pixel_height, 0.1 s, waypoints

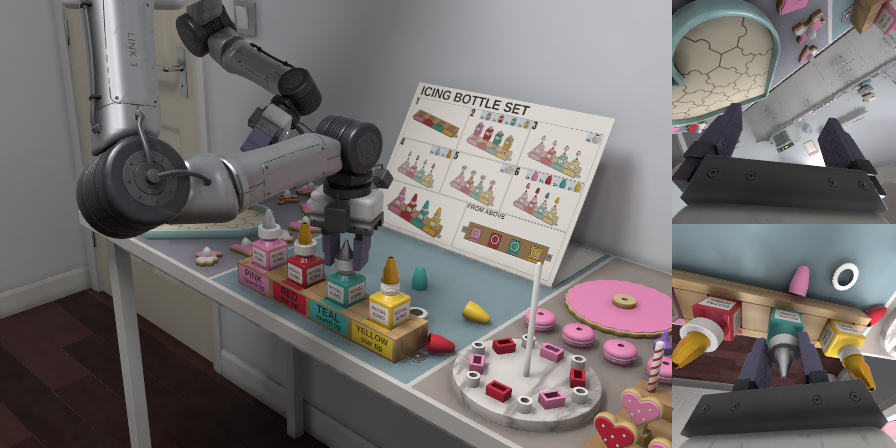R 17 461 1001, 0 100 0, 92 0 -39, 34. L -164 430 1389, -53 64 -56, 14 -59 -80, 94. Base. Camera 570, 0 38 93, 100 0 0

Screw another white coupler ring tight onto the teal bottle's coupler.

R346256109500500500510 L250158140500500499500 B500500500
